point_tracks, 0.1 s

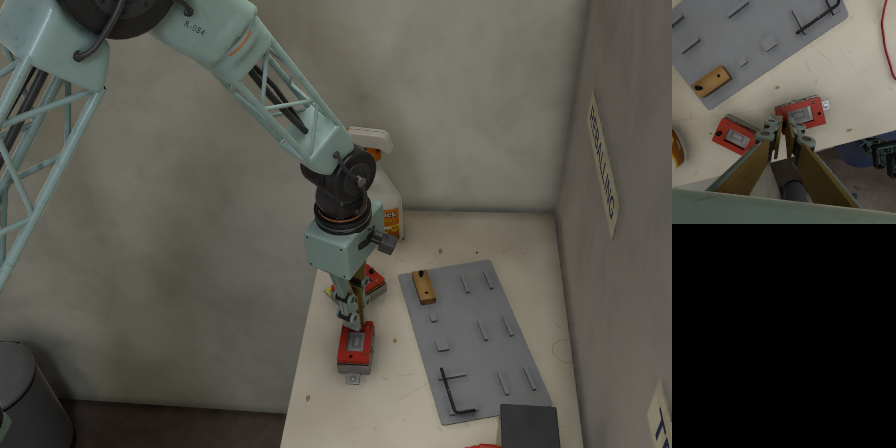R 33 163 1301, 9 73 67, -52 61 -60, 7. Camera 1059, -9 -73 -67
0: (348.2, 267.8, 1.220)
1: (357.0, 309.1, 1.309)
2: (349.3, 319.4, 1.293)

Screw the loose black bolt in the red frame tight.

0: (347.6, 268.2, 1.220)
1: (357.1, 311.6, 1.305)
2: (348.3, 317.5, 1.296)
